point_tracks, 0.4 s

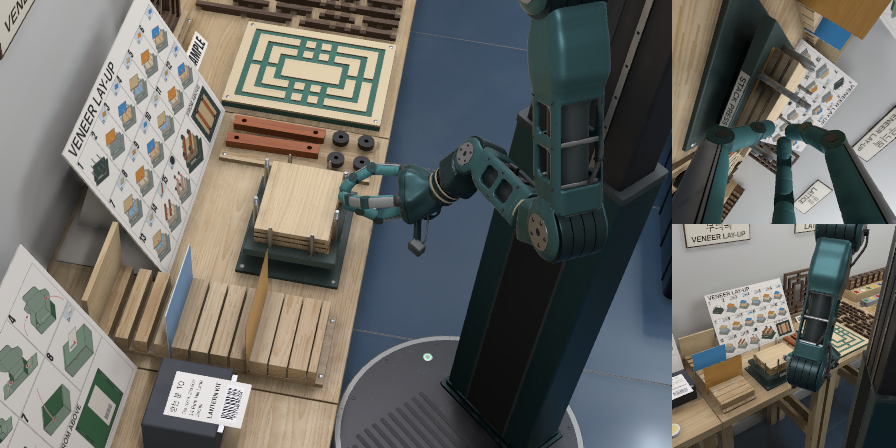R 20 -48 1868, -96 1 27, -21 -67 -71, 11, tips 0 -21 151, 9 5 151, -9 5 152. Base. Camera 1487, 7 -66 -75
0: (417.7, 192.7, 1.835)
1: (348.9, 200.7, 1.879)
2: (345.1, 187.7, 1.856)
3: (0.000, -0.021, 0.151)
4: (0.009, 0.005, 0.151)
5: (-0.009, 0.005, 0.152)
base: (0.000, 0.000, 0.000)

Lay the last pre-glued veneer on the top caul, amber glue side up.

0: (421.6, 162.8, 1.795)
1: (358.3, 190.1, 1.849)
2: (348.9, 178.6, 1.821)
3: (0.000, -0.019, 0.152)
4: (0.014, 0.008, 0.152)
5: (-0.014, 0.008, 0.152)
